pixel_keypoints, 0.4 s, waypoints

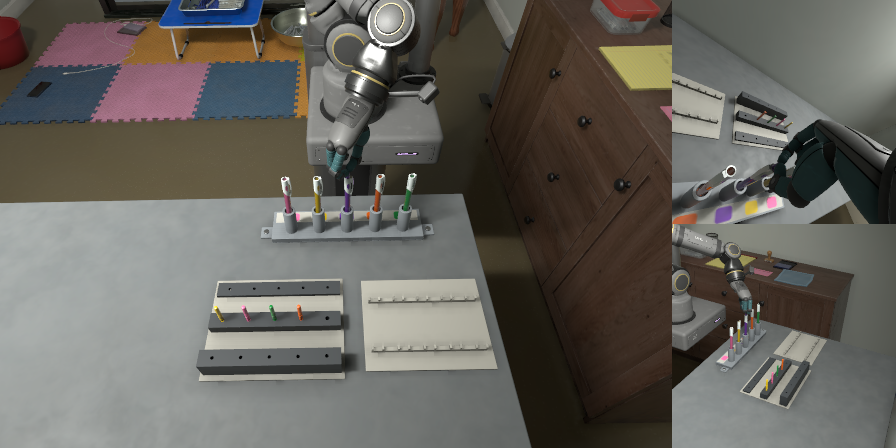R 14 -76 637, -4 68 74, -64 55 -54, 0, tips 14 31 91, 16 44 92, 6 38 53. Base. Camera 602, -2 -62 -79

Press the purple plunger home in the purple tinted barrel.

R513320494512418495504428495t502516490i503486489m500500500 B500500500
